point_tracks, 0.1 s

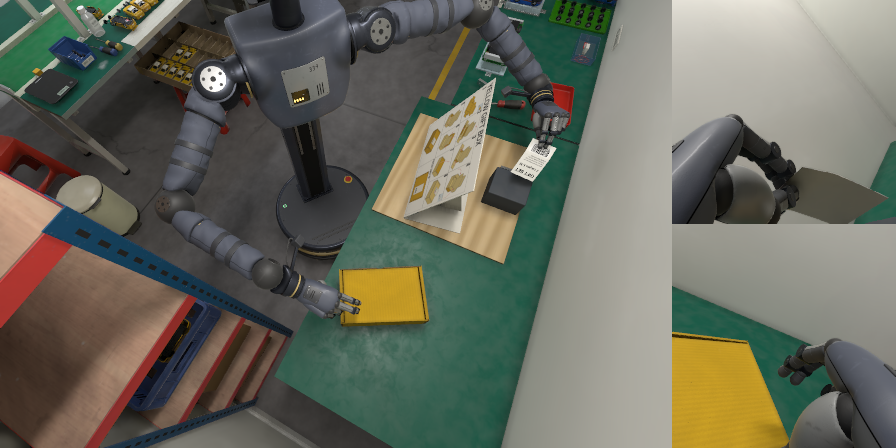R 19 199 852, 50 32 81, 75 31 -58, 75, tips 15 2 125, 24 91 126, 6 92 126, -10 41 66, -21 39 60. L 620 -240 953, -3 99 16, 6 -16 99, 0, tips 15 -41 123, 23 -50 125, 7 -52 124, -10 -43 56, -22 -42 51. Base. Camera 1815, -6 -41 -91
0: (318.0, 290.8, 0.755)
1: (329.0, 289.6, 0.879)
2: (356.0, 305.3, 0.824)
3: (0.015, 0.002, 0.125)
4: (0.024, 0.091, 0.126)
5: (0.006, 0.092, 0.126)
6: (-0.010, 0.041, 0.066)
7: (-0.021, 0.039, 0.060)
10: (547.1, 101.3, 0.934)
11: (539.6, 143.5, 0.963)
12: (543.4, 142.9, 0.943)
13: (0.015, -0.041, 0.123)
14: (0.023, -0.050, 0.125)
15: (0.007, -0.052, 0.124)
16: (-0.010, -0.043, 0.056)
17: (-0.022, -0.042, 0.051)
base: (0.000, 0.000, 0.000)

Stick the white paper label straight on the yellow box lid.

0: (318.1, 291.0, 0.755)
1: (329.6, 290.0, 0.878)
2: (355.5, 305.1, 0.825)
3: (0.015, 0.005, 0.125)
4: (0.024, 0.088, 0.126)
5: (0.006, 0.088, 0.126)
7: (-0.021, 0.039, 0.059)
10: (548.0, 101.2, 0.931)
11: (540.1, 143.5, 0.961)
12: (544.0, 142.9, 0.941)
13: (0.017, -0.057, 0.116)
14: (0.020, -0.040, 0.121)
15: (0.006, -0.042, 0.119)
16: (-0.011, -0.043, 0.055)
17: (-0.021, -0.042, 0.051)
